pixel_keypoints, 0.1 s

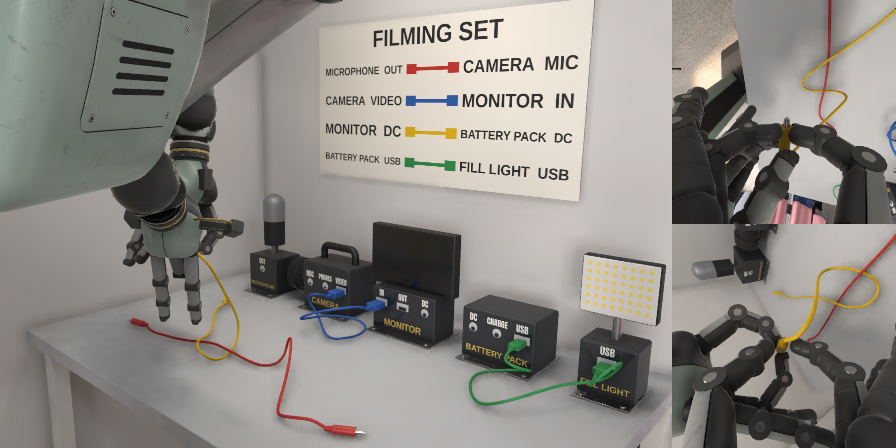R -214 42 921, 1 39 92, -5 92 -39, 14, tips 0 -18 144, 23 100 131, 0 14 145, -23 97 134. L -228 52 942, -2 100 -8, 69 7 72, 4, tips 0 13 128, 23 -78 145, 0 -9 130, -23 -86 142. Base. Camera 395, 0 -98 -20

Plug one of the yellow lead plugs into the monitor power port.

R335492500357527499355555501t500503501i500503498m500500502r500505495 L353432500355550498345549502t500492495i500500500m500514492r500497498 B500500500
